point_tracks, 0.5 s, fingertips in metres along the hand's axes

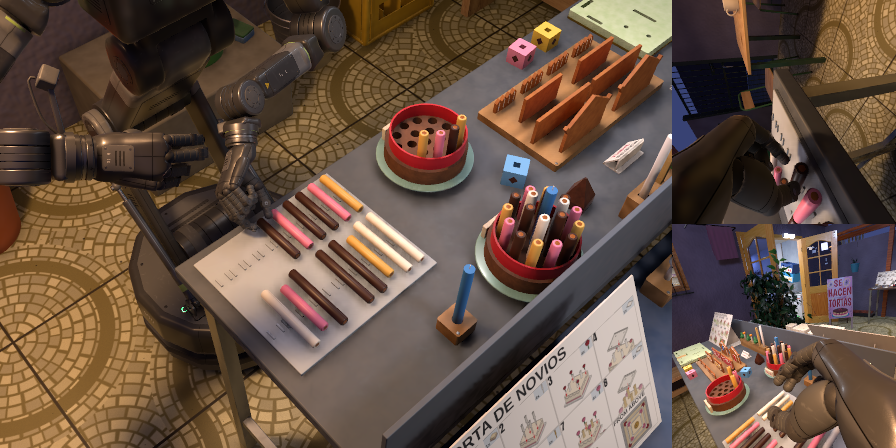R -214 -113 1072, 47 -13 87, 88 12 -45, 24, tips 15 27 124, 23 66 126, 7 66 125, -10 40 66, -21 39 60. L -143 -10 1400, 58 79 19, 69 -60 40, 11, tips 15 -28 124, 15 -66 125, 6 -43 74, -10 -41 66, -22 -39 60. Base. Camera 1932, 0 -62 -79
0: (125.3, 148.0, 0.967)
1: (173.1, 143.0, 1.082)
2: (197.5, 145.2, 1.062)
3 thumb: (0.015, 0.027, 0.124)
4 index: (0.023, 0.066, 0.126)
5 middle: (0.007, 0.066, 0.125)
6 ring: (-0.010, 0.040, 0.066)
7 little: (-0.021, 0.039, 0.060)
10: (218.8, 166.0, 1.378)
11: (264.4, 212.8, 1.407)
12: (252.1, 222.9, 1.394)
13 thumb: (0.015, -0.028, 0.124)
14 index: (0.015, -0.066, 0.125)
15 middle: (0.006, -0.043, 0.074)
16 ring: (-0.010, -0.041, 0.066)
17 little: (-0.022, -0.039, 0.060)
base: (0.000, 0.000, 0.000)

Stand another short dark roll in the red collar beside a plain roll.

0: (125.2, 148.0, 0.967)
1: (173.0, 143.1, 1.082)
2: (197.4, 145.3, 1.062)
5 middle: (0.007, 0.065, 0.125)
10: (219.0, 169.6, 1.386)
11: (264.5, 215.8, 1.415)
12: (252.5, 225.9, 1.403)
14 index: (0.015, -0.065, 0.125)
16 ring: (-0.010, -0.041, 0.065)
17 little: (-0.021, -0.039, 0.060)
